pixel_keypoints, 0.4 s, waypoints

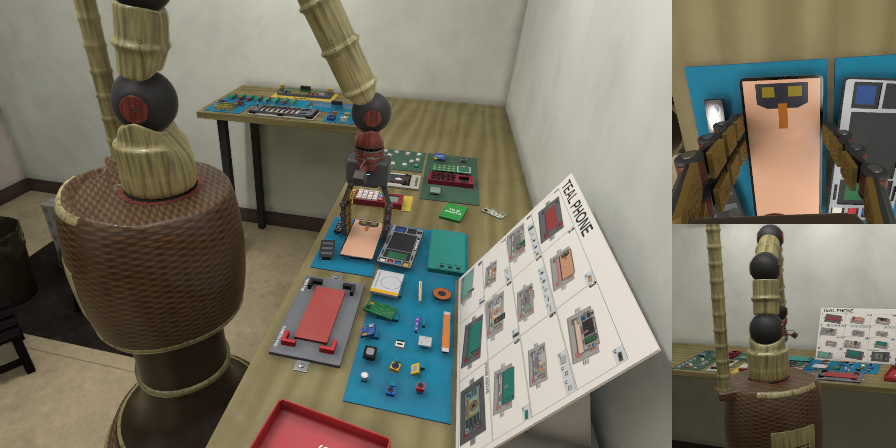R 71 9 1075, -1 86 51, 97 14 -21, 77. Camera 577, 2 -86 -51

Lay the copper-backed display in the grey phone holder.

R526427441504495444543503444
